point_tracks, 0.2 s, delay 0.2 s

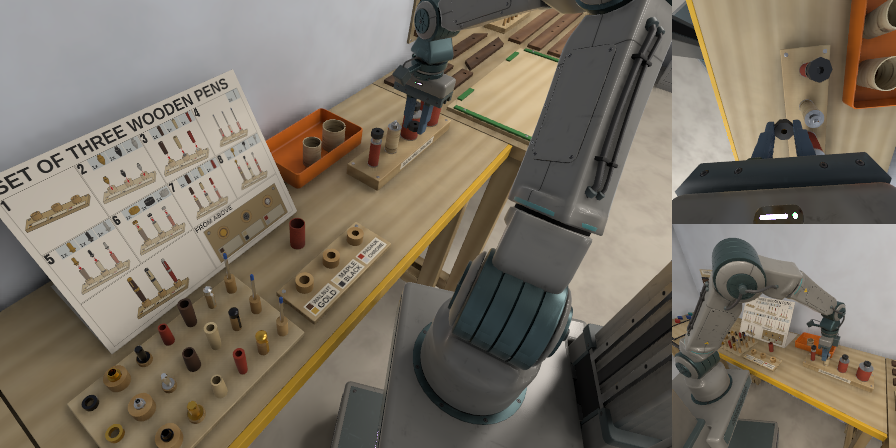R 172 -216 912, -5 68 73, -77 -49 40, 25. Base. Camera 1495, 5 -68 -73
0: (425.7, 71.7, 0.825)
1: (422.9, 127.8, 0.903)
2: (405.4, 119.6, 0.921)
base: (0.000, 0.000, 0.000)

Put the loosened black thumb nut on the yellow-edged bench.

0: (432.0, 99.4, 0.851)
1: (420.6, 149.9, 0.933)
2: (419.5, 144.5, 0.946)
